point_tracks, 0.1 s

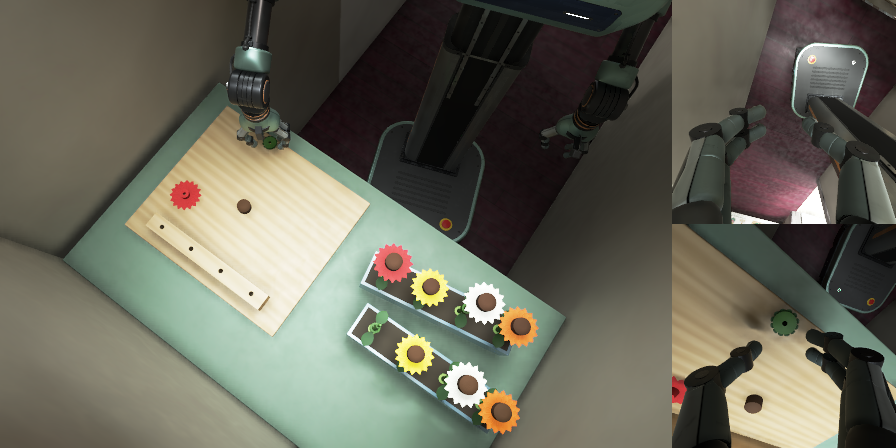R -170 -202 1198, 2 29 96, 100 -7 1, 48, tips 0 -33 146, 12 32 147, -12 32 147. L 570 -197 1251, 2 27 96, -96 -26 9, 39, tips 0 29 145, 12 -28 147, -12 -28 147. Base. Camera 1168, 1 -25 -97
0: (257.8, 116.6, 1.083)
1: (252.1, 141.8, 1.198)
2: (279.9, 139.9, 1.198)
3: (0.000, -0.033, 0.146)
4: (0.012, 0.032, 0.147)
5: (-0.012, 0.032, 0.147)
10: (578.2, 124.8, 1.136)
11: (545.1, 143.4, 1.254)
12: (568.3, 149.1, 1.249)
13: (0.000, 0.029, 0.145)
14: (0.012, -0.028, 0.147)
15: (-0.012, -0.028, 0.147)
base: (0.000, 0.000, 0.000)

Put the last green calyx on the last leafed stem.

0: (258.5, 112.2, 1.093)
1: (252.7, 137.7, 1.207)
2: (280.3, 135.7, 1.208)
4: (0.012, 0.032, 0.146)
10: (578.3, 124.9, 1.136)
11: (545.1, 143.5, 1.254)
12: (568.3, 149.3, 1.249)
13: (0.000, 0.029, 0.146)
